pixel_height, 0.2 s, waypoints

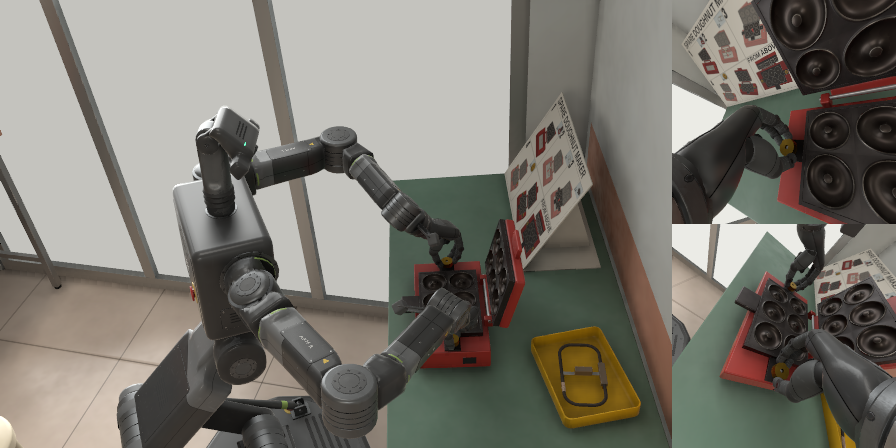R 96 1289 1162, 0 100 -1, 29 0 96, 20, tips 14 30 124, 23 65 125, 7 65 124, -10 40 61, -21 40 55. L 112 1289 1419, 0 100 0, -88 0 -48, 20, tips 16 -29 124, 24 -64 125, 6 -64 125, -10 -40 63, -21 -40 57. Base. Camera 1372, -8 62 78, 99 12 0

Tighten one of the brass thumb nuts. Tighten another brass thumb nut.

R451338082500541500485t502515495i499493498m500492497r500500497l500500498 L445259083500542500485t501483495i499509497m500505498r500500498l500500499 B500500500
